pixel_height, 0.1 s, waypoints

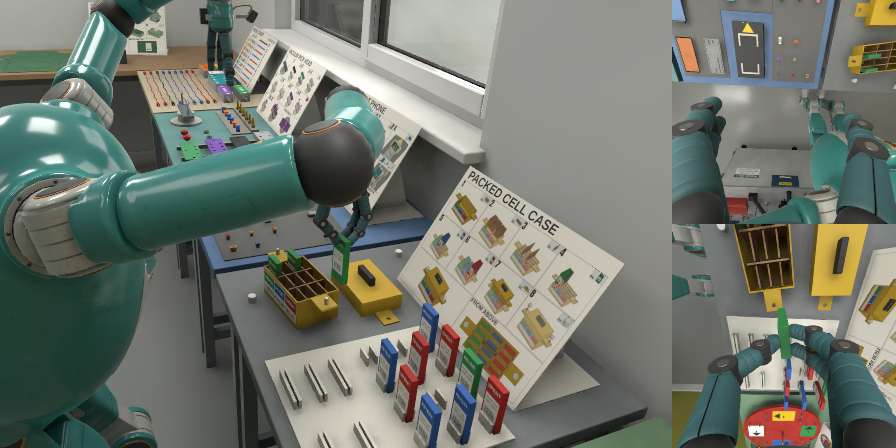R 33 484 879, 2 100 1, 88 -2 47, 6, tips 0 -11 145, 12 12 147, -12 13 146. L -239 292 1266, 0 100 0, 38 0 -92, 126, tips 0 75 145, 12 -74 147, -12 -74 147. Base. Camera 696, 2 46 89, 100 -5 0

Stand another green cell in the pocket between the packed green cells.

R305217207500501500494t500524486i500479490m500483492 L221070405500500500500 B500500500
